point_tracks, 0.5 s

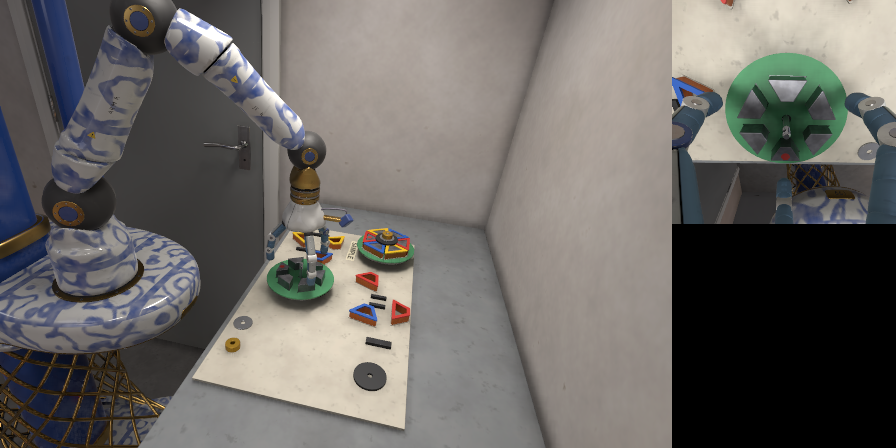R -75 80 854, -8 88 47, -65 31 -69, 127, tips 0 -72 147, 62 36 147, -62 36 147. Base. Camera 561, 8 -88 -47
0: (303.2, 210.9, 0.797)
1: (323.4, 247.3, 0.905)
2: (276.0, 272.5, 0.803)
3: (0.000, -0.072, 0.147)
4: (0.062, 0.036, 0.147)
5: (-0.062, 0.036, 0.147)
base: (0.000, 0.000, 0.000)

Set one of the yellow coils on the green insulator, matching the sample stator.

0: (316.5, 189.7, 0.838)
1: (323.9, 227.2, 0.940)
2: (302.4, 248.0, 0.849)
3: (0.000, -0.059, 0.147)
4: (0.043, 0.025, 0.147)
5: (-0.043, 0.025, 0.147)
